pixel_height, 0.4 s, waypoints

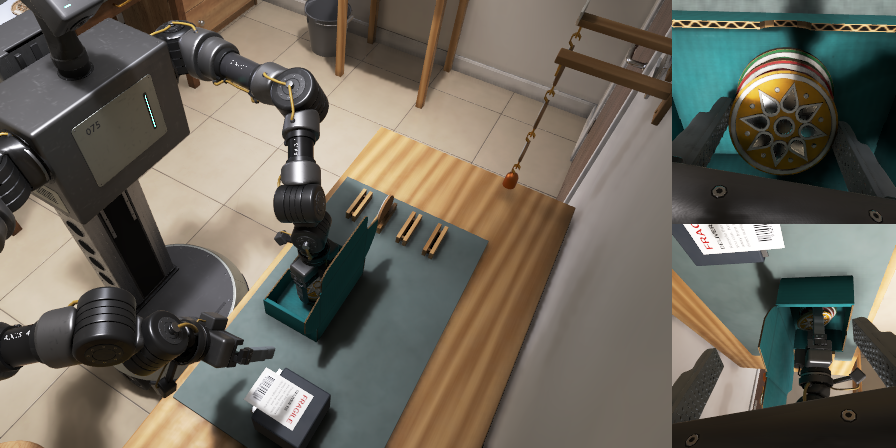R -139 860 386, 48 79 38, -83 26 49, 110. L -7 1043 609, 7 100 -4, 68 -2 74, 83. Base. Camera 1090, 3 80 60, 100 -3 0

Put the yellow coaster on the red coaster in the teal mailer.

R241339230 L318286041500500500496 B500500500
